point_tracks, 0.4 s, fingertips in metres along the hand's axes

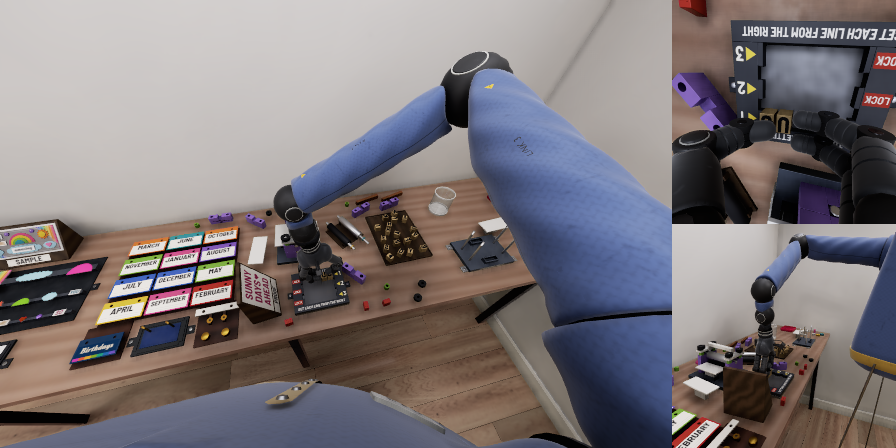R -46 181 809, 16 64 75, -96 27 -2, 17, tips 0 -21 159, 15 19 160, -15 19 161. Base. Camera 761, 0 -67 -75
0: (314.5, 255.6, 0.718)
1: (327.1, 271.8, 0.809)
2: (317.2, 274.6, 0.808)
3 thumb: (0.000, -0.021, 0.159)
4 index: (0.015, 0.019, 0.160)
5 middle: (-0.015, 0.019, 0.161)
base: (0.000, 0.000, 0.000)

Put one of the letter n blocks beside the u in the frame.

0: (323.5, 241.6, 0.711)
1: (334.7, 259.6, 0.802)
2: (324.7, 262.4, 0.800)
5 middle: (-0.015, 0.019, 0.160)
